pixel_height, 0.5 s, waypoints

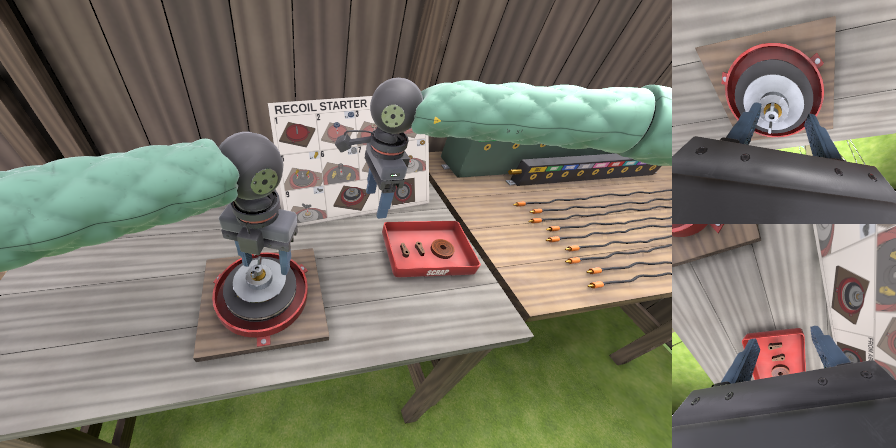R 114 417 502, -1 100 0, -20 0 98, 72. L -101 441 338, 0 100 0, 98 0 -22, 62. Base. Camera 560, 4 70 71, 100 -6 0

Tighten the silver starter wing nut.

R376199142 L284270120500500500500 B500500500
